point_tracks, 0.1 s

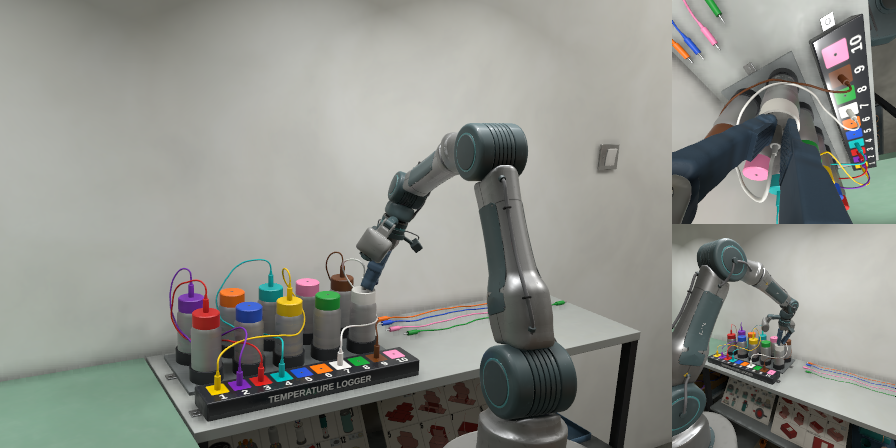R 80 145 1669, -36 90 24, -26 15 -95, 11. Base. Camera 691, 3 -97 -22
0: (386.3, 238.3, 1.640)
1: (369.0, 281.0, 1.683)
2: (366.3, 283.9, 1.654)
base: (0.000, 0.000, 0.000)

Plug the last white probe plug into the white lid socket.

0: (386.1, 237.7, 1.641)
1: (368.4, 281.0, 1.678)
2: (366.6, 282.8, 1.659)
